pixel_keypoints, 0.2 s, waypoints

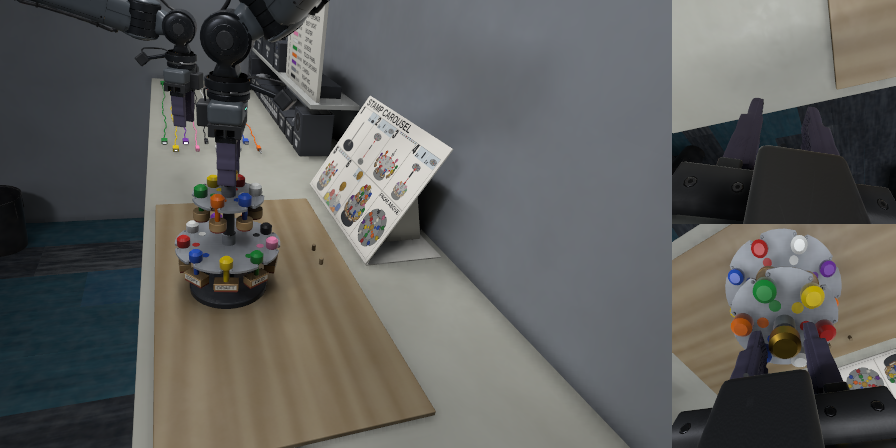R -176 -85 741, -11 87 48, -8 -49 87, 38. L -371 -257 1102, -12 87 48, -11 47 -88, 40. Base. Camera 537, 11 -87 -48

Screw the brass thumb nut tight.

R393313500391429511394415491 L346266500 B500500500
